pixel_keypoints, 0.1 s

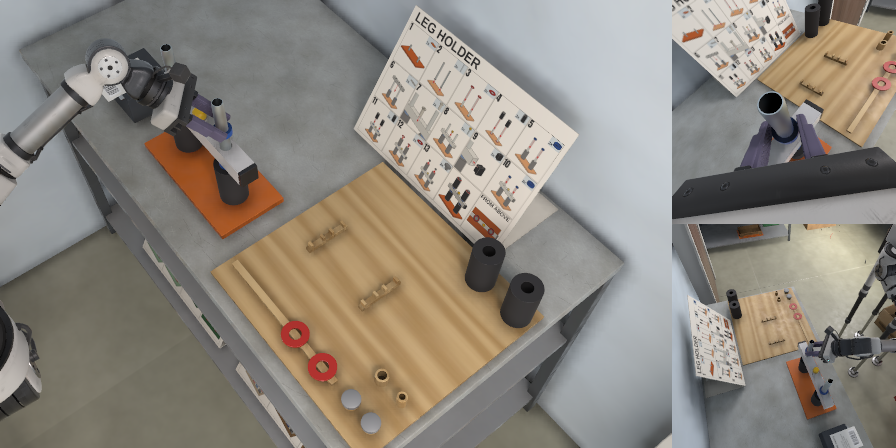R -207 -176 1358, 75 40 53, -5 83 -56, 34. Camera 2039, 0 -55 -83

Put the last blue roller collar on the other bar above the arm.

R330321518387354515384382519
